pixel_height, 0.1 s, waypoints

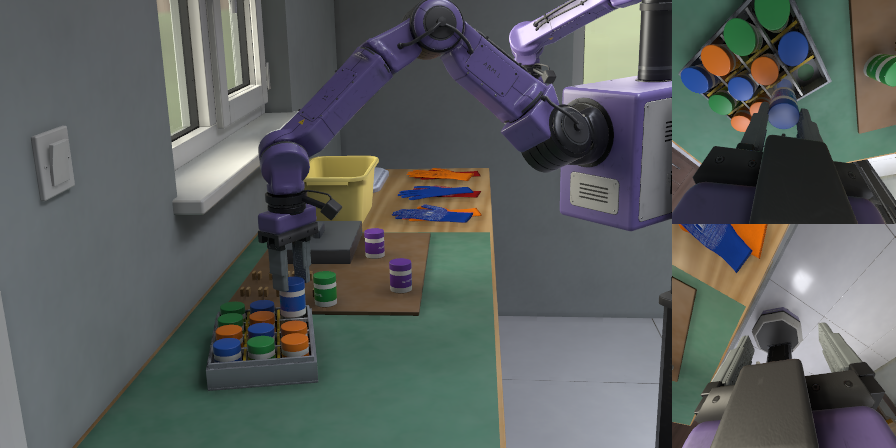R 449 363 2032, 0 100 0, 83 0 56, 94. L -100 477 1334, -1 100 0, 66 0 75, 42. Base. Camera 604, -1 28 96, 100 5 0

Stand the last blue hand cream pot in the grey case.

R525127241 L291309071500500500490 B500500500
